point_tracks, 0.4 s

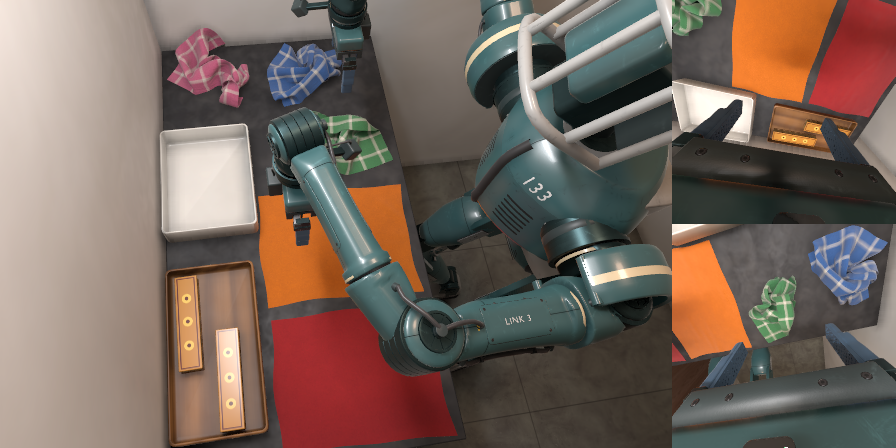R 12 -323 1048, -6 42 91, -15 -90 40, 110. L -64 -28 870, -6 42 91, 15 90 -40, 110. Camera 1063, 6 -42 -91
0: (345.4, 16.4, 0.940)
1: (346.0, 88.3, 1.022)
2: (335.8, 38.1, 1.075)
10: (296.0, 169.5, 0.761)
11: (301.6, 241.7, 0.844)
12: (291.9, 172.5, 0.896)

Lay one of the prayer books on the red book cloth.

10: (290.8, 173.9, 0.760)
11: (297.9, 244.4, 0.845)
12: (284.5, 174.8, 0.894)
